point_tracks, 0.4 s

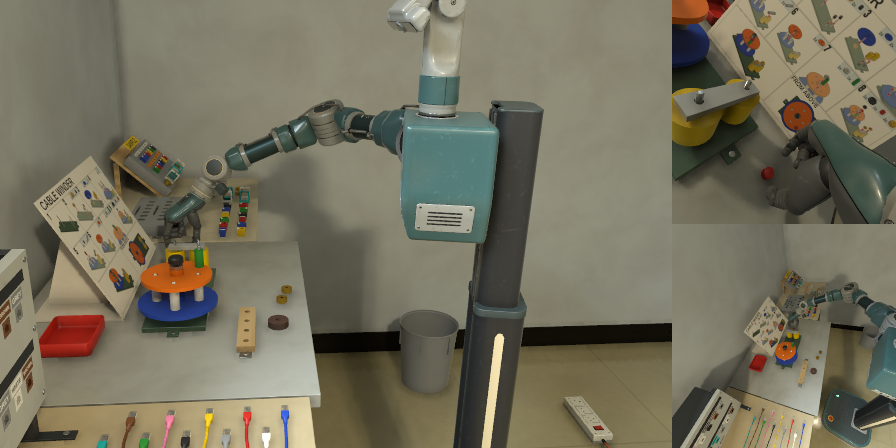R -404 57 1621, -3 95 32, -89 12 -44, 28, tips 15 17 124, 15 77 125, 7 43 74, -10 41 66, -21 39 59. Base. Camera 1456, 3 -95 -32
0: (179.0, 200.9, 1.582)
1: (190.3, 243.4, 1.631)
2: (171.9, 245.9, 1.610)
3: (0.015, 0.017, 0.124)
4: (0.015, 0.077, 0.125)
5: (0.007, 0.043, 0.074)
6: (-0.010, 0.041, 0.066)
7: (-0.021, 0.039, 0.059)
base: (0.000, 0.000, 0.000)

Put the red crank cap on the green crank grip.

0: (179.1, 202.0, 1.583)
1: (190.3, 244.5, 1.632)
2: (172.0, 247.0, 1.611)
5: (0.007, 0.044, 0.074)
6: (-0.010, 0.040, 0.066)
